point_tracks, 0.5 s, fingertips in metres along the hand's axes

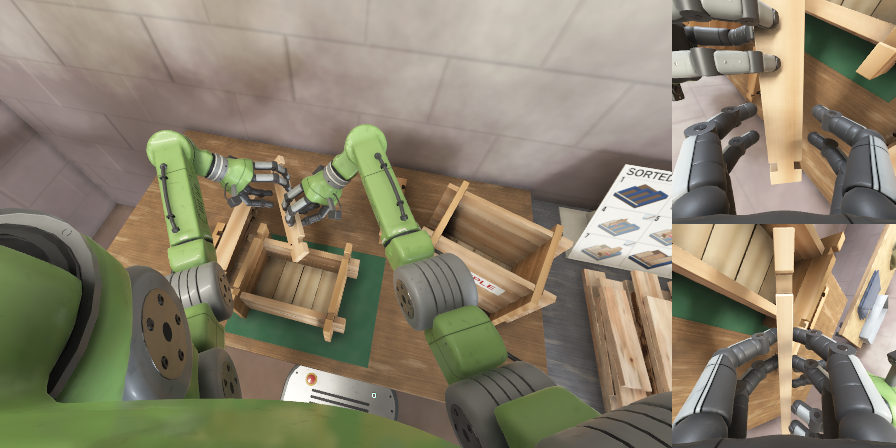R -100 -18 754, -63 53 57, -72 -13 -68, 8, tips 18 -11 146, 18 13 147, -18 13 146, -18 -11 146. L -151 -86 787, 69 23 68, -69 47 55, 60, tips 18 38 146, 18 -38 146, -18 -38 146, -18 38 147. Base. Head 13 60. Camera 827, 0 -49 -87
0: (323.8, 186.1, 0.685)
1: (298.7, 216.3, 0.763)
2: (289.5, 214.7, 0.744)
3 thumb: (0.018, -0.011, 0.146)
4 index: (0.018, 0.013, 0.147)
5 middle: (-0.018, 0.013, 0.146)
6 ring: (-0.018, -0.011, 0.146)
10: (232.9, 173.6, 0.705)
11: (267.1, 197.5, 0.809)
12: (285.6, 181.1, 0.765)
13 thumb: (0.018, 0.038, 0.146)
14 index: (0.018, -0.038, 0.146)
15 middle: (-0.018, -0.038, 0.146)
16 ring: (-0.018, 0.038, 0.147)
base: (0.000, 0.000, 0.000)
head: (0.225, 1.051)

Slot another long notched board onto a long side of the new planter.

0: (320.7, 189.0, 0.631)
1: (310.1, 226.8, 0.718)
2: (303.8, 229.8, 0.705)
3 thumb: (0.018, 0.021, 0.125)
4 index: (0.018, -0.032, 0.113)
5 middle: (-0.018, -0.031, 0.114)
6 ring: (-0.018, 0.031, 0.115)
10: (216.9, 143.6, 0.644)
11: (256.0, 174.2, 0.747)
12: (275.6, 154.5, 0.703)
13 thumb: (0.018, 0.039, 0.146)
14 index: (0.018, -0.039, 0.146)
15 middle: (-0.018, -0.039, 0.146)
